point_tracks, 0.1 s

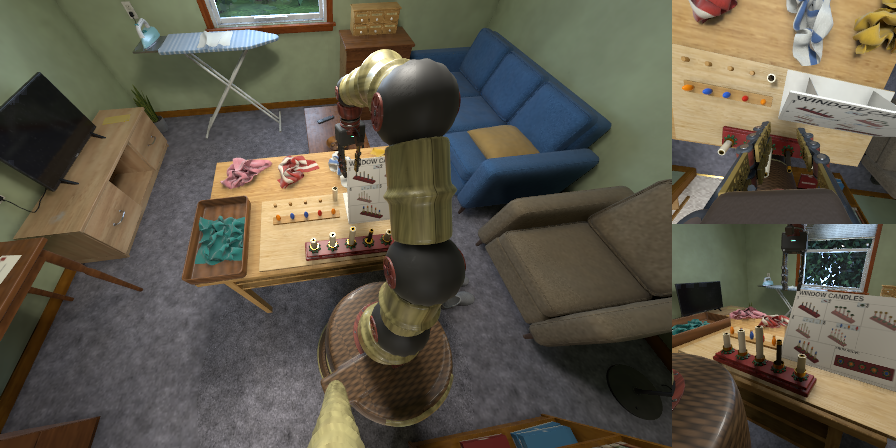R 54 -214 865, 5 60 80, 93 -32 19, 41. Camera 925, 0 -52 -86
0: (349.0, 139.5, 0.770)
1: (341.8, 169.7, 0.860)
2: (356.2, 165.3, 0.871)

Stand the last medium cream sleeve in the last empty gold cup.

0: (339.1, 126.3, 0.771)
1: (333.2, 158.3, 0.858)
2: (347.5, 153.7, 0.871)
